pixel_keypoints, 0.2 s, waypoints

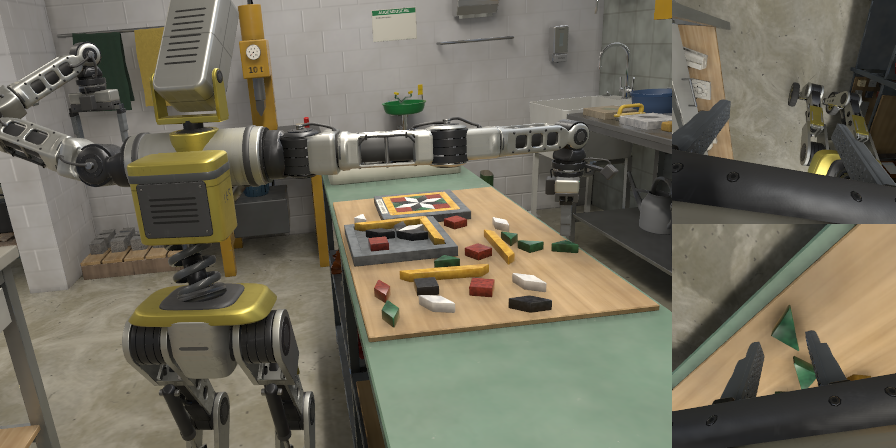R 520 6 1278, 8 95 31, -39 31 -86, 46. L -604 -221 1465, 8 95 31, 99 -4 -13, 110. Base. Camera 1368, -8 -95 -31

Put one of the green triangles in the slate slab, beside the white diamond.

R729427502728497502726511502 L258301500 B500500500
